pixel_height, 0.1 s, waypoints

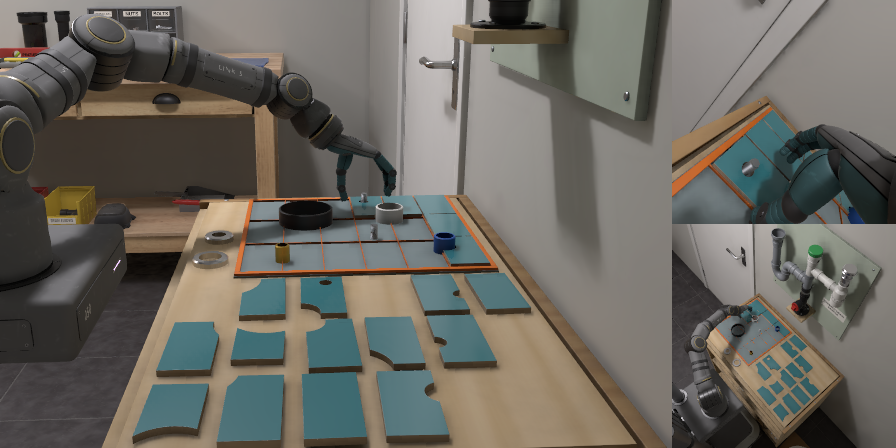R 52 355 1258, 15 99 0, 99 -15 6, 64, tips 13 0 104, 19 76 105, 3 76 105. Base. Camera 406, 0 31 95, 100 0 0

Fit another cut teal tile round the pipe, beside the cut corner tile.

R367182077500500498497t500502500i500500500m500501500 B500501500
